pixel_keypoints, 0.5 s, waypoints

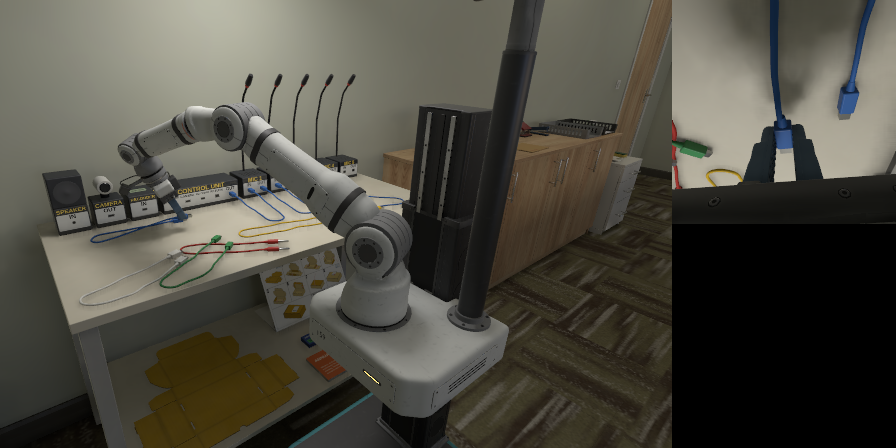R -466 -29 1199, 32 76 56, -53 -35 77, 15. Base. Camera 1301, 3 -92 -38

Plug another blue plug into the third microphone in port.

R334432415359487424357483415
